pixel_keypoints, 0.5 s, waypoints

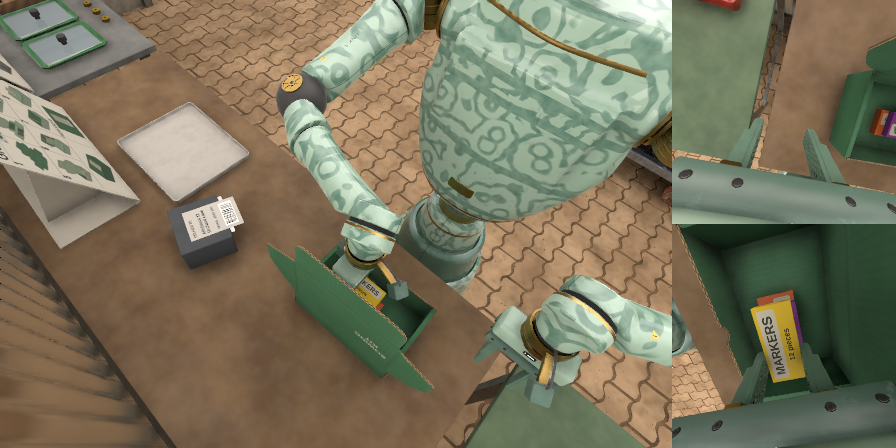R 38 108 717, -7 50 86, -65 63 -42, 39. L 264 236 605, -18 62 77, -73 -60 32, 50. Base. Camera 773, 7 -51 -85

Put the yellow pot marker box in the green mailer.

R525566571525587558509614562 L703672500 B500500500
